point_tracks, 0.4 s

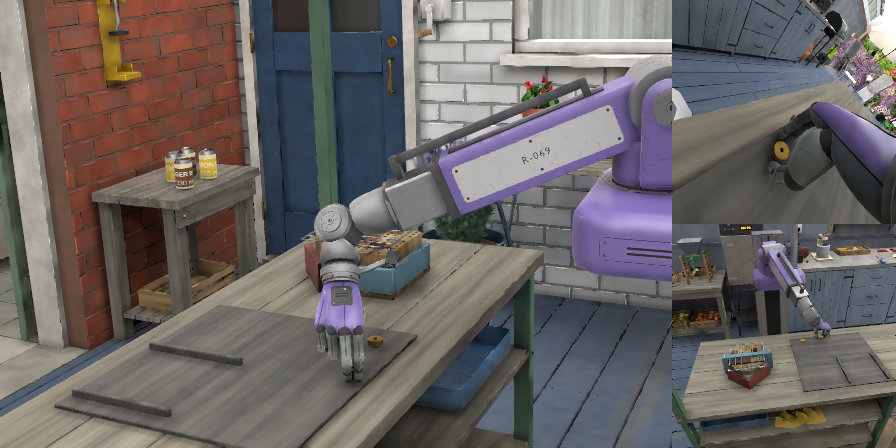R 27 229 1550, 4 96 28, -1 28 -96, 36, tips 15 22 122, 23 73 123, 6 73 122, -9 31 78, -18 32 70. Base. Camera 674, -5 -96 -28
0: (348.9, 295.8, 1.516)
1: (351.9, 358.9, 1.576)
2: (352.0, 373.6, 1.523)
3: (0.015, 0.022, 0.122)
4: (0.023, 0.073, 0.123)
5: (0.006, 0.073, 0.122)
6: (-0.009, 0.031, 0.078)
7: (-0.018, 0.032, 0.070)
base: (0.000, 0.000, 0.000)

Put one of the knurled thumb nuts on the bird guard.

0: (348.5, 295.5, 1.517)
1: (351.5, 359.9, 1.572)
2: (351.6, 372.1, 1.527)
3: (0.015, 0.027, 0.122)
4: (0.023, 0.068, 0.123)
5: (0.006, 0.069, 0.122)
7: (-0.018, 0.033, 0.070)
